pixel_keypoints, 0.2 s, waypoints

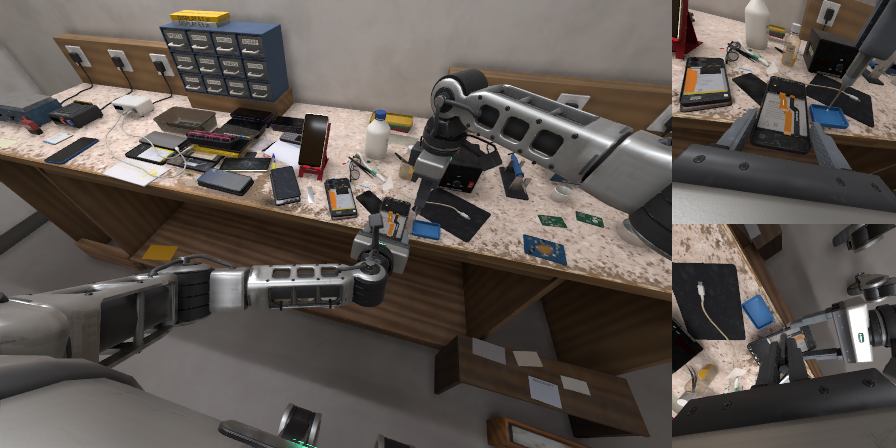R 182 -55 535, -1 67 75, -52 64 -57, 12. L 124 19 610, 33 -40 85, 93 28 -24, 74. Camera 508, 0 -66 -75

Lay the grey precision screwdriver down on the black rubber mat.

R623392576605457557602465571 L540548500567517501533503498
